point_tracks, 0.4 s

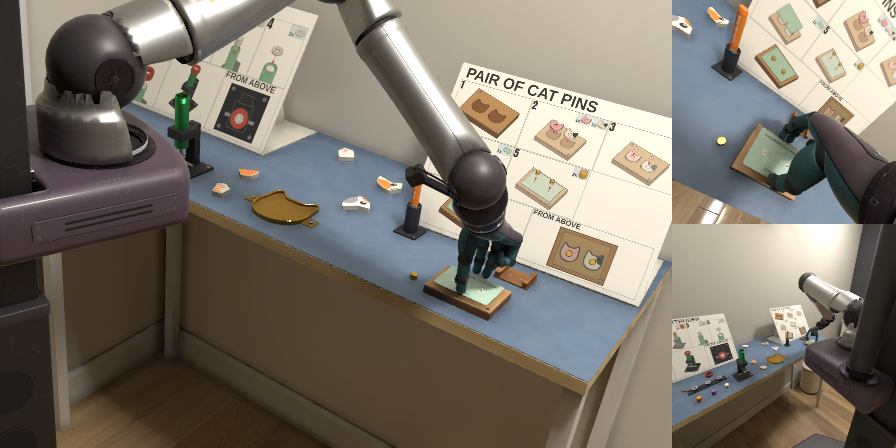R 210 81 1270, -12 88 47, 56 -32 76, 58, tips 15 10 124, 23 83 125, 7 83 125, -10 40 66, -21 39 59. Base. Camera 675, 11 -88 -47
0: (487.8, 206.9, 1.214)
1: (460.1, 285.6, 1.241)
2: (482.2, 266.7, 1.300)
3: (0.015, 0.010, 0.124)
4: (0.023, 0.083, 0.125)
5: (0.007, 0.083, 0.125)
6: (-0.010, 0.040, 0.066)
7: (-0.021, 0.039, 0.059)
base: (0.000, 0.000, 0.000)

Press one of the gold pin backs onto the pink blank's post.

0: (490.2, 196.7, 1.206)
1: (462.1, 276.1, 1.232)
2: (484.5, 257.4, 1.292)
5: (0.006, 0.083, 0.125)
7: (-0.021, 0.039, 0.060)
